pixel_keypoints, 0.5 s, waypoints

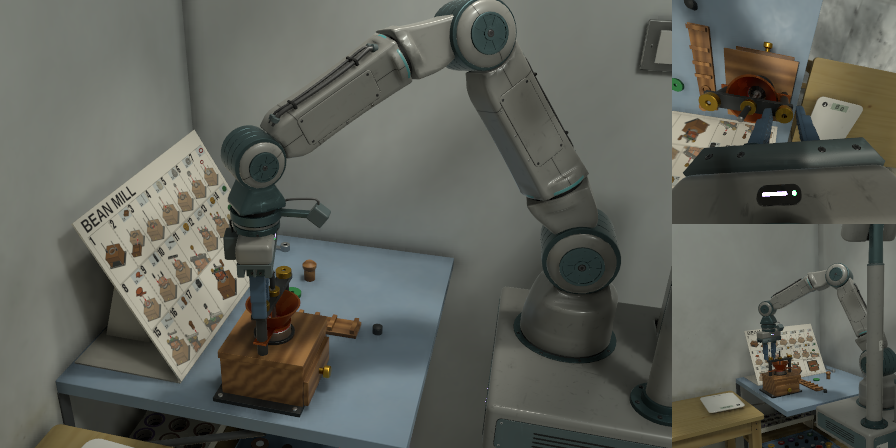R -109 112 1076, 0 89 46, 0 46 -89, 34. Camera 767, 1 -89 -46

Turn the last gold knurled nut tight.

R420504500426608487424619514
